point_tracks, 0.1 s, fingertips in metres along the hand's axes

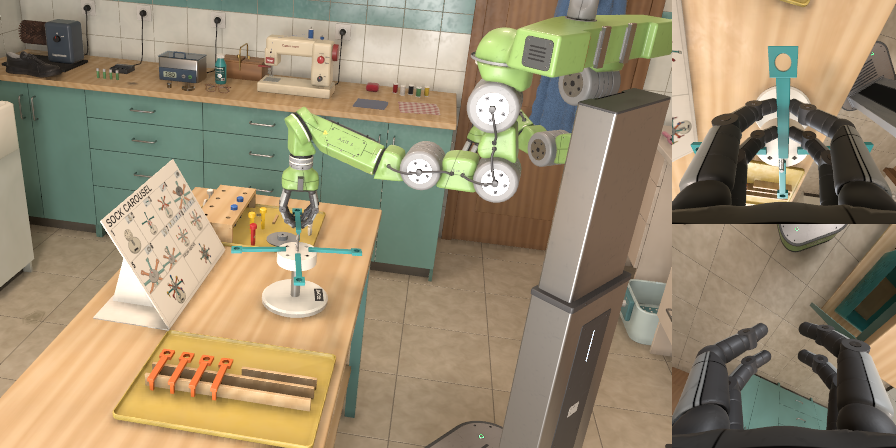R 454 -180 2224, -7 90 43, -89 14 -43, 34, tips 18 -25 146, 18 25 146, -18 25 146, -18 -24 147. L -97 -9 1788, -7 90 42, 100 4 8, 7, tips 18 10 146, 18 -13 146, -18 -12 146, -18 11 146. Base. Camera 1809, 7 -90 -43
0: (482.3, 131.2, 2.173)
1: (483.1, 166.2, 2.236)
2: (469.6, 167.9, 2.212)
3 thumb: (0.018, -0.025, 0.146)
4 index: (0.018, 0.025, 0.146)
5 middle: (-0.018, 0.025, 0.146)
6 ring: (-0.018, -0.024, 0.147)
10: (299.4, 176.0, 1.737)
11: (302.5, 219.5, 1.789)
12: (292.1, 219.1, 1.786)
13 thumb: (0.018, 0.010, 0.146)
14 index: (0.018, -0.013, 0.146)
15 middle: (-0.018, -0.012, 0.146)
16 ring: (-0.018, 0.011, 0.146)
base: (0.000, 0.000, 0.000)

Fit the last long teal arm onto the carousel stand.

6 ring: (-0.018, -0.025, 0.147)
10: (299.3, 178.1, 1.740)
11: (300.7, 221.4, 1.791)
12: (292.9, 221.1, 1.790)
13 thumb: (0.018, -0.019, 0.128)
14 index: (0.018, 0.030, 0.116)
15 middle: (-0.018, 0.029, 0.116)
16 ring: (-0.018, -0.030, 0.117)
